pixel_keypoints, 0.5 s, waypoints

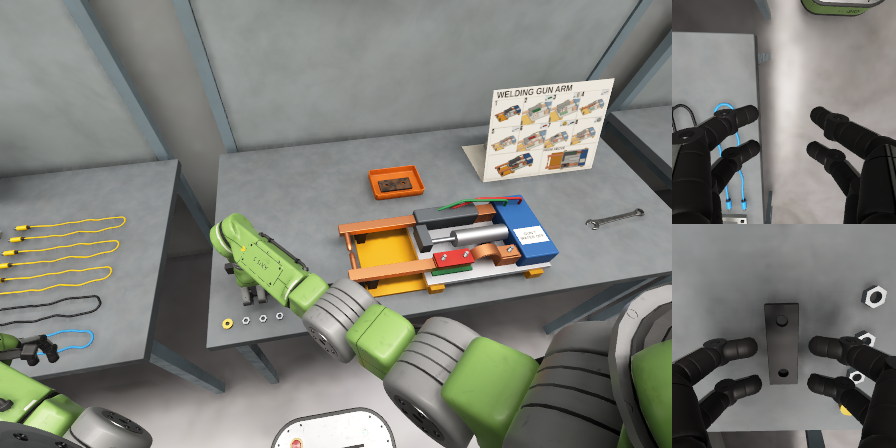R -211 171 867, 0 58 81, 16 80 -57, 40, tips 18 -28 131, 18 28 131, -18 28 130, -18 -28 131. L -565 287 599, 0 58 81, 16 80 -57, 45, tips 19 31 146, 18 -31 146, -18 -31 147, -18 31 146. Base. Head -9 54. Camera 821, 0 -58 -81

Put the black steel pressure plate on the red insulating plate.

R415569531424581530424615526t500500500i500500500m500500500r500500500 L146704501193756498207697503i500499500m500499500r500500500 B500500500
